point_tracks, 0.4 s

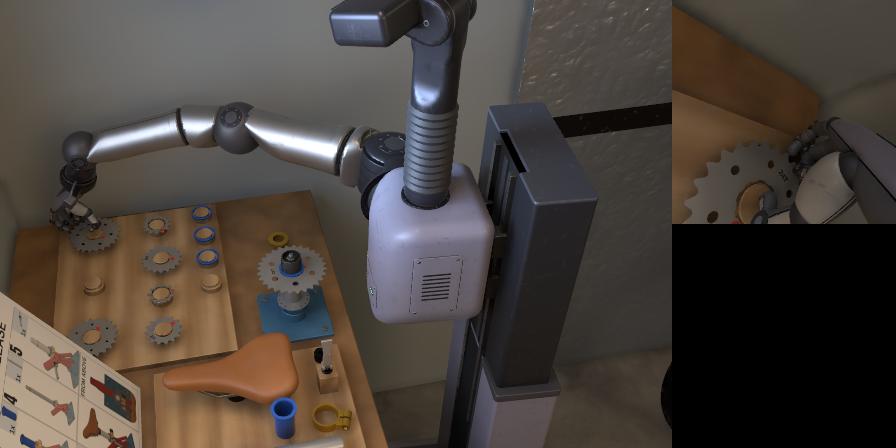R -498 17 1543, 28 78 56, -91 4 41, 28, tips 13 12 90, 13 67 91, 5 37 63, -8 33 56. Base. Camera 1044, -1 -76 -65
0: (51.0, 181.9, 1.476)
1: (90.2, 231.0, 1.533)
2: (71.2, 231.8, 1.553)
3: (0.013, 0.012, 0.090)
4: (0.013, 0.067, 0.091)
5: (0.005, 0.037, 0.063)
6: (-0.008, 0.033, 0.056)
base: (0.000, 0.000, 0.000)

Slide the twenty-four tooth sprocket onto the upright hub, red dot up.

0: (57.3, 183.1, 1.472)
1: (95.0, 232.4, 1.532)
2: (75.5, 232.4, 1.551)
4: (0.013, 0.068, 0.091)
